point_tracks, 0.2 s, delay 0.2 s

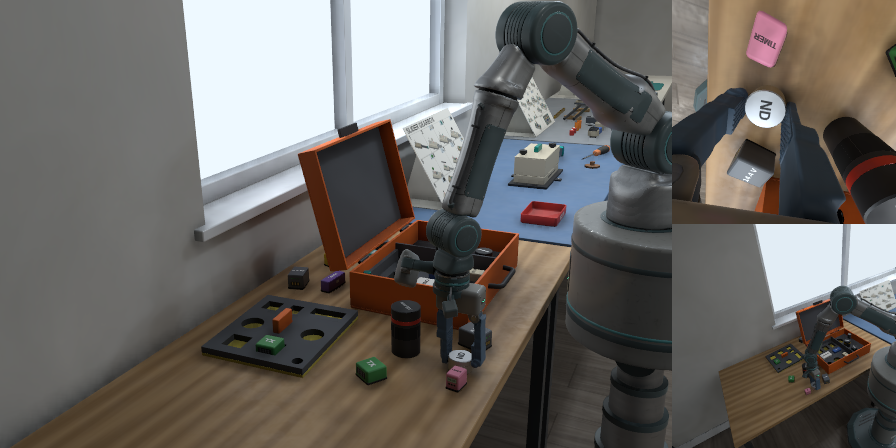R 218 251 1295, 3 95 32, -88 -13 46, 45. Base. Camera 685, -3 -95 -32
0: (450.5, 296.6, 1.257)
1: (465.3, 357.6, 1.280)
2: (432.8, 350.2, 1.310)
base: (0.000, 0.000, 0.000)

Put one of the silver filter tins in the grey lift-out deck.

0: (449.8, 286.8, 1.250)
1: (462.2, 347.7, 1.275)
2: (434.4, 341.6, 1.301)
